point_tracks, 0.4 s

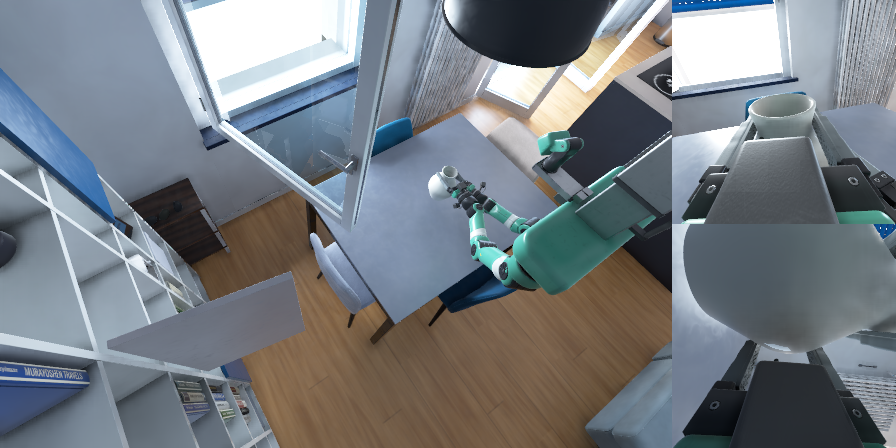R 578 -242 1742, -69 -63 35, 1 -49 -87, 59. L 533 -252 1645, -41 -80 43, 91 -34 24, 70. Base. Camera 2310, 4 -45 -89
0: (466.8, 189.9, 1.700)
1: (445.2, 180.6, 1.777)
2: (449.8, 171.2, 1.708)
10: (458.9, 189.9, 1.593)
11: (452.5, 168.3, 1.656)
12: (437.0, 174.0, 1.635)
base: (0.000, 0.000, 0.000)

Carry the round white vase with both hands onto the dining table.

0: (463.3, 194.6, 1.740)
1: (442.3, 185.4, 1.817)
2: (446.6, 176.4, 1.748)
10: (455.7, 194.5, 1.632)
11: (448.8, 173.4, 1.693)
12: (435.1, 178.5, 1.675)
